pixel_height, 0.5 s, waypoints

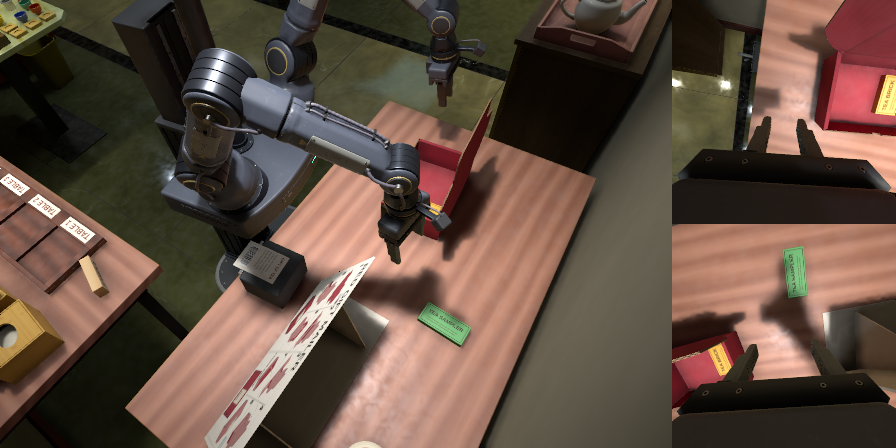R 98 776 466, 12 99 -7, -64 3 -77, 76. L 247 793 939, 15 99 -8, -47 0 -88, 36. Base. Camera 955, -6 83 56, 100 7 0

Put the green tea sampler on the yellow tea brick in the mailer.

R406243179500500500500 L444096162500500500500 B509499504
